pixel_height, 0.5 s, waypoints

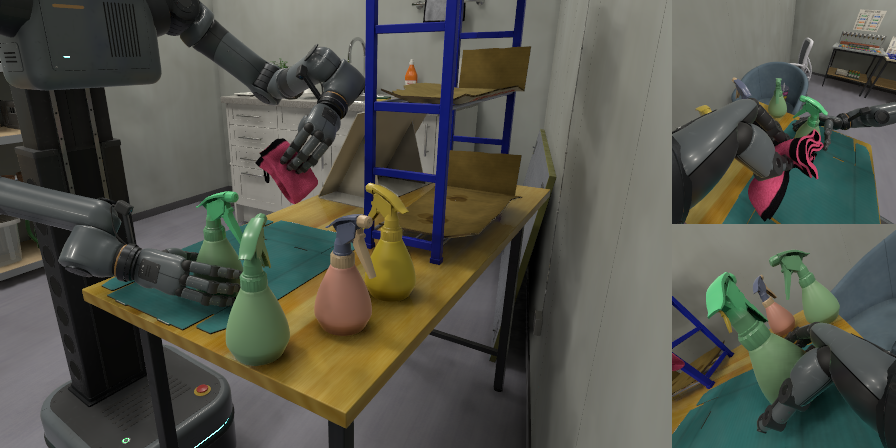R -218 364 779, 73 35 59, 63 -1 -78, 96, tips 17 -18 119, 30 112 120, 6 112 122, -19 112 118. L -97 194 926, -63 77 -11, -18 -1 98, 5, tips 11 -27 123, 23 -47 124, 6 -50 126, -13 -49 121. Base. Camera 413, 0 34 94, 100 1 0

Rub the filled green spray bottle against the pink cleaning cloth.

R187259084500500500500t500500500i500500500m500500500r500500500 L287159219500500500495t510464485i498520489m500514492r500501500
